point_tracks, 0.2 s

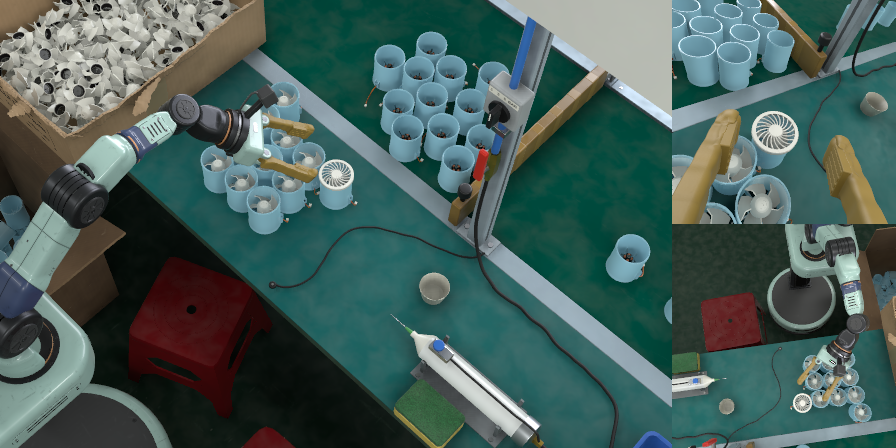R -51 -116 1663, 83 22 51, 8 86 -50, 69. Camera 1541, 2 -49 -87
0: (238.0, 131.9, 1.602)
1: (301.7, 128.6, 1.685)
2: (305.3, 174.5, 1.641)

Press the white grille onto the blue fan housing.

done
